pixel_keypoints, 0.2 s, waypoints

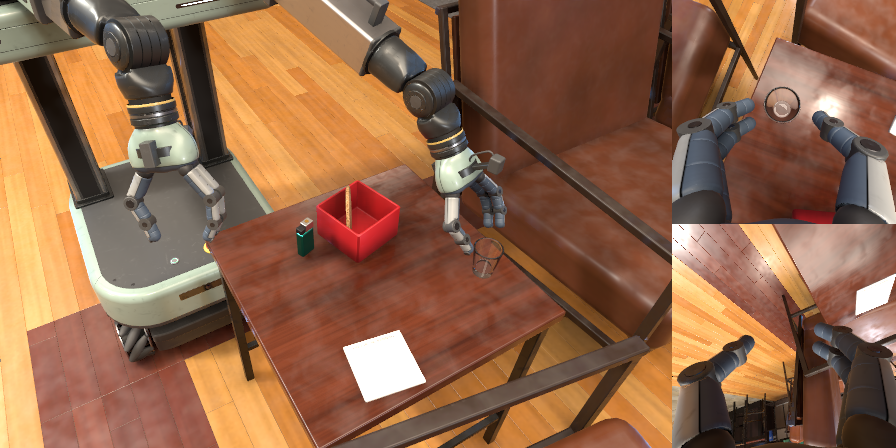R -213 8 714, 11 92 37, 99 -7 -13, 66, tips 0 -42 145, 12 41 146, -12 41 147. L 239 13 854, 40 86 31, -68 51 -53, 64, tips 0 41 146, 12 -40 147, -12 -40 147. Camera 1188, 0 -72 -69

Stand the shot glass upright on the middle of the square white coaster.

R326380500315510500378504500t500500500i500500500m500500500 L620432513631545515656508511t500501499i500500500m500500500
